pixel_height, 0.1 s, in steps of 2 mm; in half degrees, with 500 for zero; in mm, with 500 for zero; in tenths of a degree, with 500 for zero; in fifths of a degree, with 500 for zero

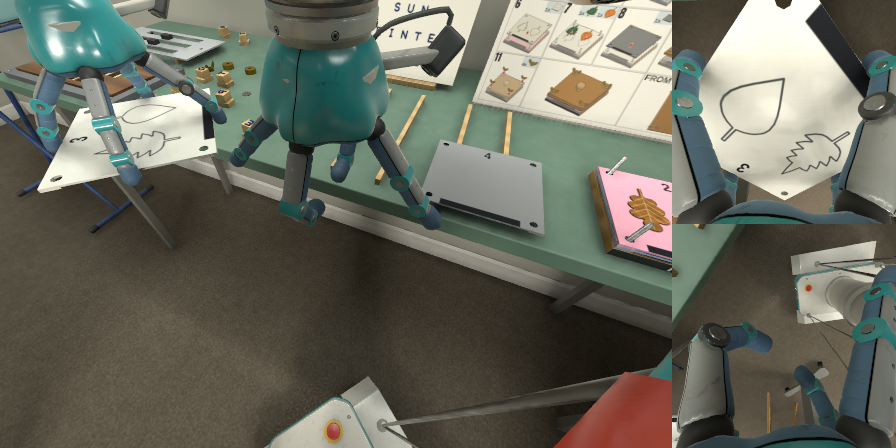R -7 172 179, 0 100 0, -40 0 -92, 33, tips 0 -23 112, 92 0 112, 0 23 111, -96 0 108. L -220 170 278, 0 100 0, 94 0 33, 126, tips 0 85 115, 85 0 115, 0 -85 115, -85 0 115. Base. Head -30 50. Camera 1075, 0 77 64, 100 0 0

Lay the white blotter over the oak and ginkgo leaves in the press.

R327194451500500500499t500500500i504500496m500500501r500500500 L143133453500501500500t500499501i499501500m500501501r502501501 B456507445
